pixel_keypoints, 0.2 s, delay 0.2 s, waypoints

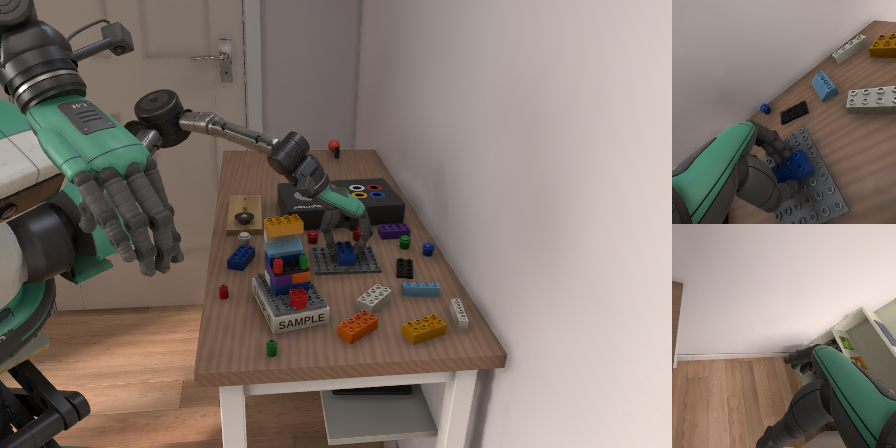R -203 12 545, -3 90 43, 85 25 -46, 96, tips 15 -12 123, 21 106 124, 4 106 125, -13 107 122, -28 104 102. L 19 49 1092, -1 90 43, -99 6 -15, 25, tips 14 -26 124, 23 -65 125, 5 -66 125, -10 -43 55, -22 -42 51. Base. Camera 537, 4 -90 -43

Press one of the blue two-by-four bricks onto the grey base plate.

R278336502257495501337542502 L511462507500546508516545506t506460482i498521493m499520491r500500500l500500500 B500500500
